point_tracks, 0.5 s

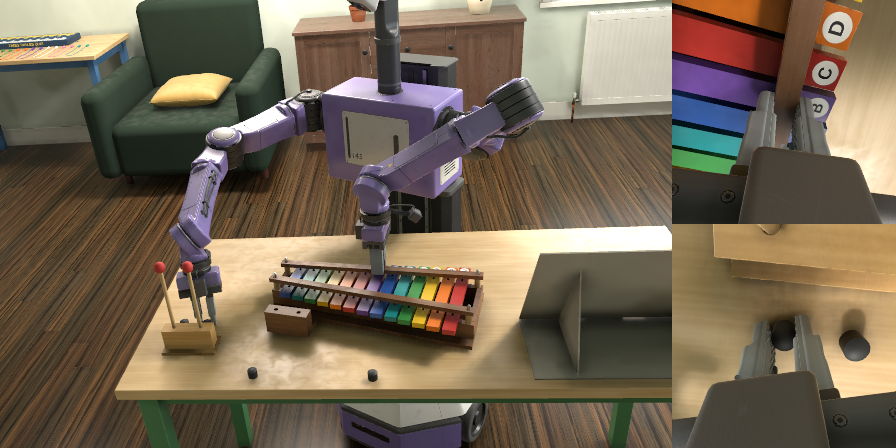R -298 224 1517, 12 95 29, -98 16 -13, 19. L 99 98 1531, 8 87 48, 23 -48 84, 17. Base. Camera 913, -8 -87 -48
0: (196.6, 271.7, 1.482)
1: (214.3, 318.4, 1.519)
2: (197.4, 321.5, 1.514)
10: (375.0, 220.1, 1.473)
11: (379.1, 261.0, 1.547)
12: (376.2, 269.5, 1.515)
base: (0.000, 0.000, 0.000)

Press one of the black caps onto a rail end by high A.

0: (196.5, 271.8, 1.481)
1: (210.1, 319.3, 1.517)
2: (201.4, 320.8, 1.515)
10: (375.0, 220.5, 1.474)
11: (379.5, 259.9, 1.552)
12: (375.7, 271.5, 1.510)
